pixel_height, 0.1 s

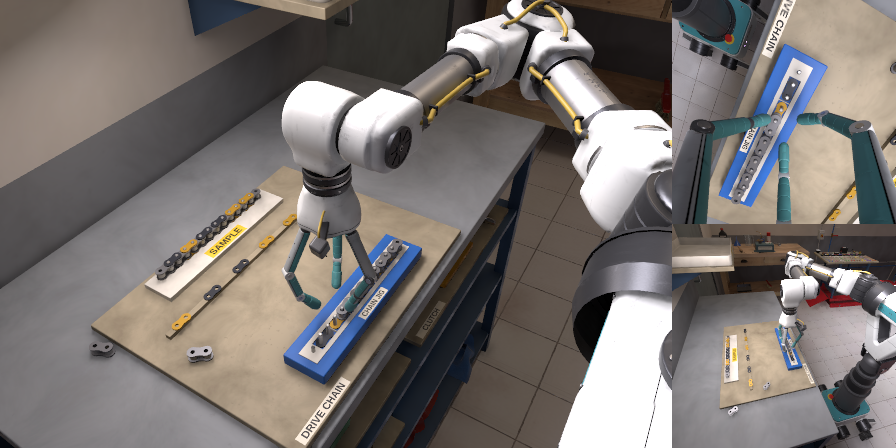R -21 622 564, 1 100 -1, -80 1 60, 41, tips 0 -27 200, 23 13 199, -23 13 199. Base. Camera 694, -2 65 76, 100 3 0

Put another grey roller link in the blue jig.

R301302073501523500501t500500500i500500500m500500500 B500500500
